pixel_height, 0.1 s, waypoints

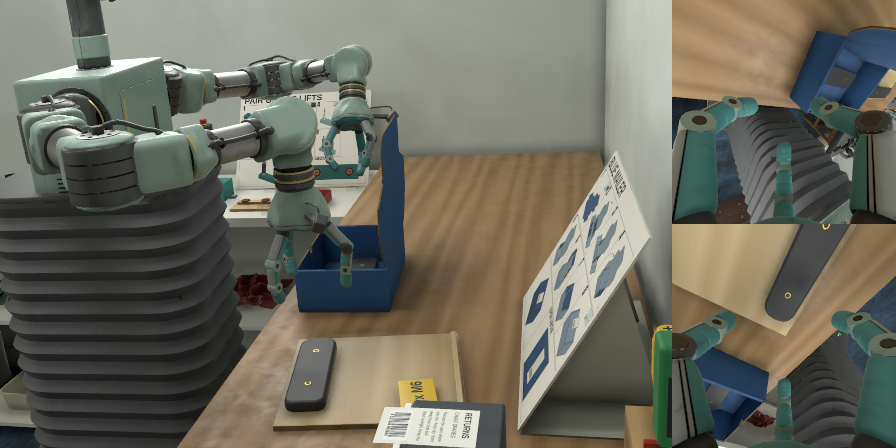R -88 450 1141, 0 100 0, -99 0 12, 106, tips 0 -61 147, 53 31 146, -53 30 146. L 1 411 1696, -7 87 -50, 65 -34 -68, 62, tips 0 39 147, 34 -19 147, -33 -19 147. Base. Camera 583, -3 30 95, 100 9 0

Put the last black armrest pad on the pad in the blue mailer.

R299302123499506500501t500500500i500500500m499500500 L353164172501501499501t500500500i500500500m500500500 B500500500
